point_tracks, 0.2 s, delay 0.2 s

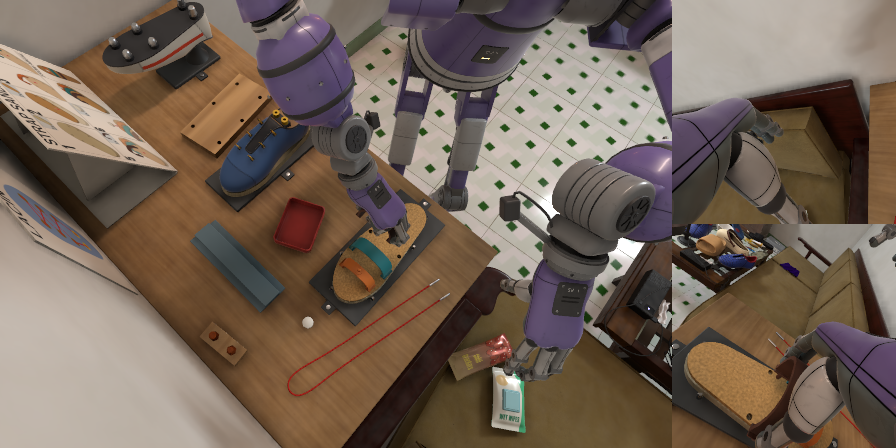R 83 -5 767, -6 37 93, 74 64 -20, 78, tips 15 0 125, 23 93 125, 7 93 125, -10 43 55. L 245 142 554, -5 38 92, 8 -92 39, 96, tips 15 12 123, 21 -106 124, 4 -106 125, -13 -107 122. Base. Camera 814, 5 -38 -92
0: (389.4, 193.4, 0.656)
1: (358.8, 204.3, 0.777)
2: (397.0, 236.6, 0.757)
3: (0.015, 0.000, 0.125)
4: (0.023, 0.093, 0.125)
5: (0.007, 0.093, 0.125)
6: (-0.010, 0.043, 0.055)
10: (558.7, 309.0, 0.444)
11: (506.4, 284.1, 0.577)
12: (513.9, 368.5, 0.532)
13: (0.015, 0.012, 0.123)
14: (0.021, -0.106, 0.124)
15: (0.004, -0.106, 0.125)
16: (-0.013, -0.107, 0.122)
base: (0.000, 0.000, 0.000)

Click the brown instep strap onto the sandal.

0: (400.8, 210.6, 0.679)
1: (372.9, 221.9, 0.799)
2: (404.4, 248.9, 0.780)
3: (0.016, 0.019, 0.125)
4: (0.023, 0.084, 0.127)
5: (0.007, 0.084, 0.125)
6: (-0.010, 0.042, 0.056)
10: (558.5, 309.1, 0.444)
11: (506.3, 284.1, 0.577)
12: (513.6, 368.5, 0.532)
